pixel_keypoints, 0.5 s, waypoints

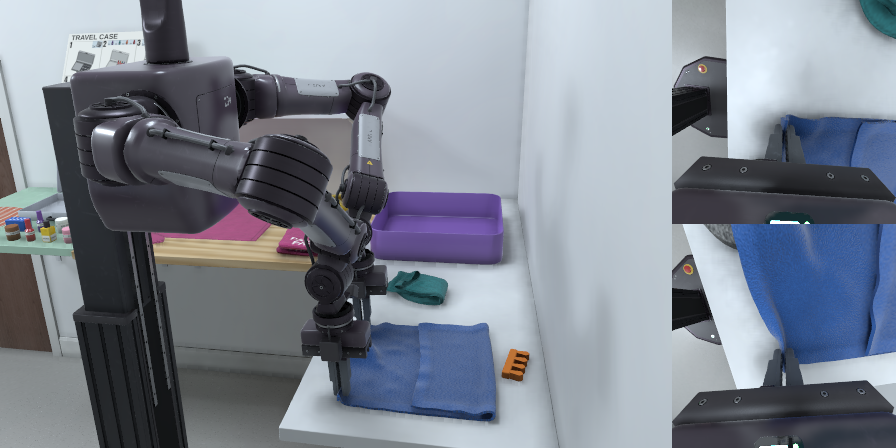R 10 284 1071, 10 94 32, 96 -1 -28, 4. L 58 206 1288, 10 94 32, 98 -4 -19, 5. Base. Camera 645, -4 -94 -33

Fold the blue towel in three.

R549593458546689460557690461 L565517467570599469562599468 B500500500
